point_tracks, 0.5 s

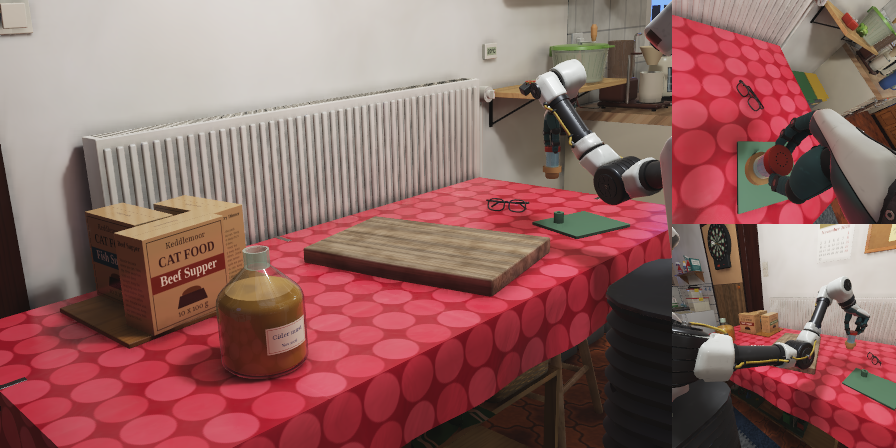R 587 -210 1999, 6 96 28, 10 -28 95, 33, tips 13 22 124, 24 70 125, 6 70 125, -10 43 56, -22 42 51. Base. Camera 623, -6 -96 -27
0: (552.8, 101.0, 1.966)
1: (553.8, 147.3, 1.974)
2: (550.3, 143.8, 2.025)
3: (0.013, 0.022, 0.124)
4: (0.024, 0.070, 0.125)
5: (0.006, 0.070, 0.125)
6: (-0.010, 0.043, 0.056)
7: (-0.022, 0.042, 0.051)
base: (0.000, 0.000, 0.000)

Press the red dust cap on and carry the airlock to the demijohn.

0: (514.7, 88.4, 1.915)
1: (515.9, 135.5, 1.929)
2: (512.7, 133.3, 1.965)
3: (0.018, 0.057, 0.112)
4: (0.021, 0.054, 0.120)
5: (0.006, 0.055, 0.119)
7: (-0.021, 0.042, 0.051)
